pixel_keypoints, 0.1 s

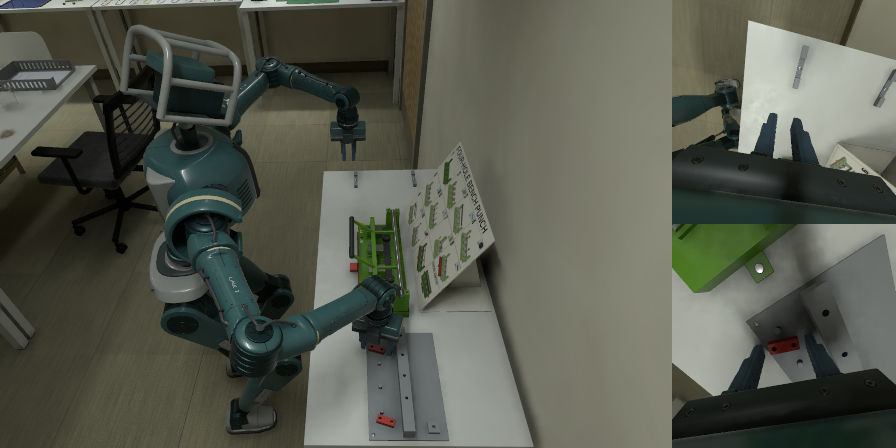R 100 302 1127, 5 74 67, 94 19 -27, 55. L 43 -225 1522, 4 74 67, 100 -1 -5, 20. Base. Camera 1007, -4 -74 -67

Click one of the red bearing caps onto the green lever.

R540638501525676501554688501 B500500500
